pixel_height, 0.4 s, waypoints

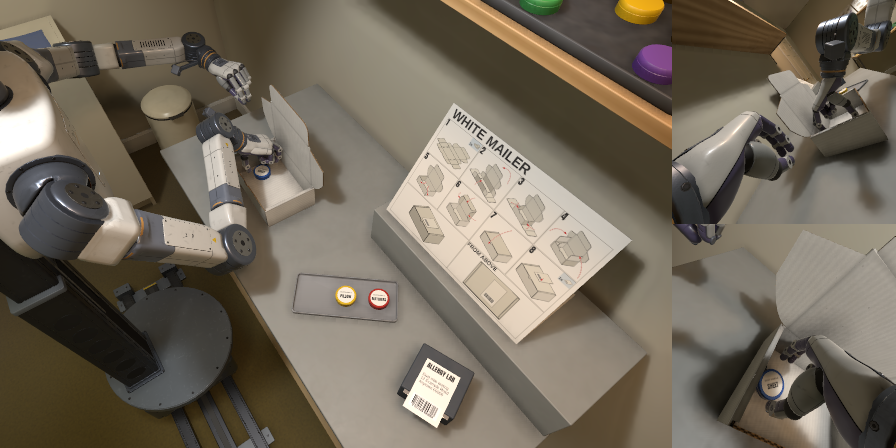R -220 948 870, 0 100 0, 84 0 54, 68, tips 15 7 124, 23 88 126, 6 92 125, -10 40 65, -22 39 57. L -279 864 1052, 51 77 -39, -61 64 47, 3, tips 15 -38 124, 23 -56 125, 7 -56 125, -10 -40 66, -22 -39 59. Base. Camera 997, 0 82 57, 100 0 0

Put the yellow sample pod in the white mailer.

R263157117500500500497t500500500i500499500m500495500r500500501l500500502 L243098134500500500501t500500499i500500500m500500499r500500500l501500500 B500500500
